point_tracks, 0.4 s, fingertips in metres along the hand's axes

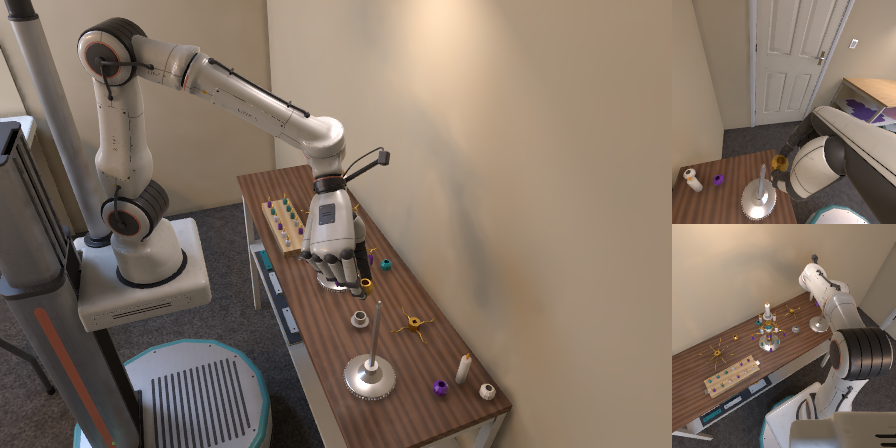R 54 118 907, 35 80 49, -23 58 -78, 13, tips 22 43 176, 21 92 178, 9 63 89, -14 60 80, -31 59 72. Base. Camera 945, 3 -80 -60
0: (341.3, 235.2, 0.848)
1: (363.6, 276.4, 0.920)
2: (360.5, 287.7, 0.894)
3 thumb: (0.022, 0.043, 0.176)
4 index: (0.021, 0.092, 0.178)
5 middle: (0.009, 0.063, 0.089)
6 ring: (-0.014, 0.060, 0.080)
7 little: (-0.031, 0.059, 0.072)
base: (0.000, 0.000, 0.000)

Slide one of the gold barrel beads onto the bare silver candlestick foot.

0: (341.9, 235.1, 0.849)
1: (363.4, 278.5, 0.916)
2: (361.6, 285.3, 0.900)
3 thumb: (0.021, 0.056, 0.172)
4 index: (0.023, 0.078, 0.174)
5 middle: (0.009, 0.064, 0.088)
6 ring: (-0.015, 0.061, 0.079)
7 little: (-0.030, 0.059, 0.072)
